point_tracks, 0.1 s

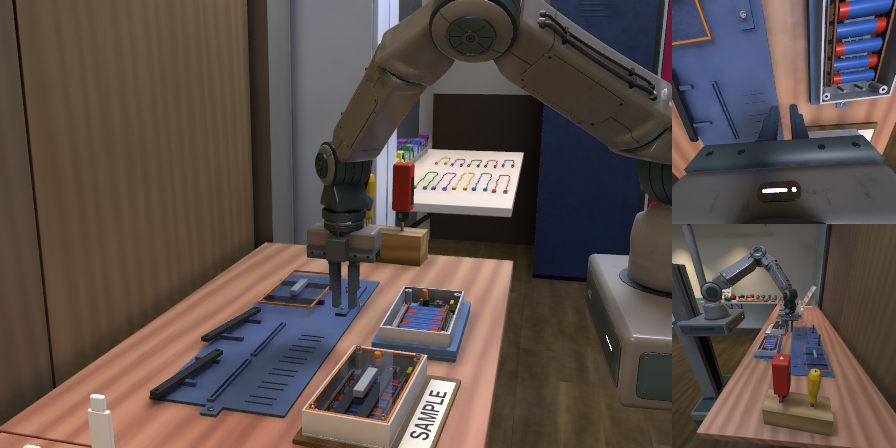R 14 123 1159, 1 97 25, 95 7 -31, 16. Base. Camera 470, 0 -97 -24
0: (343.0, 227.1, 1.130)
1: (333.3, 297.7, 1.165)
2: (354.3, 299.9, 1.154)
base: (0.000, 0.000, 0.000)

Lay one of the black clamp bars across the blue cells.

0: (314.7, 232.5, 1.106)
1: (302.7, 304.0, 1.143)
2: (330.2, 307.2, 1.128)
